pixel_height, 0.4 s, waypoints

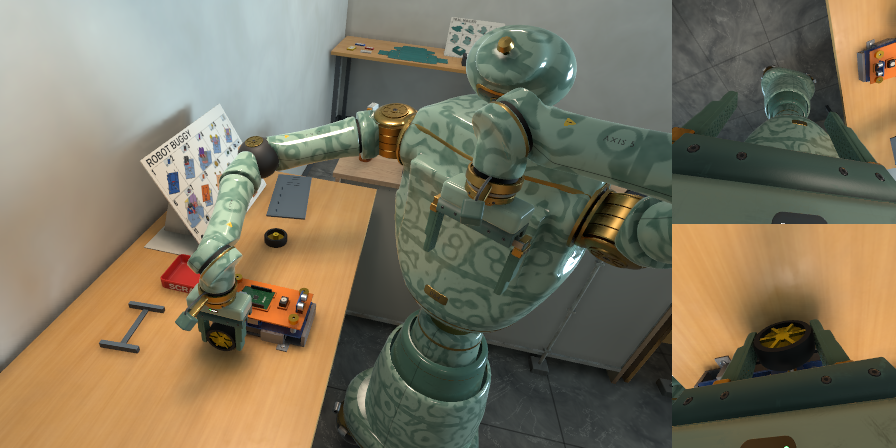R -169 689 550, 0 100 -1, -97 0 23, 63. L 222 378 463, 0 100 0, -70 0 71, 110. Base. Camera 728, 5 57 82, 100 -9 0

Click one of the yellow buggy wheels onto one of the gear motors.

R225333039500500500490 L463262349 B500500500
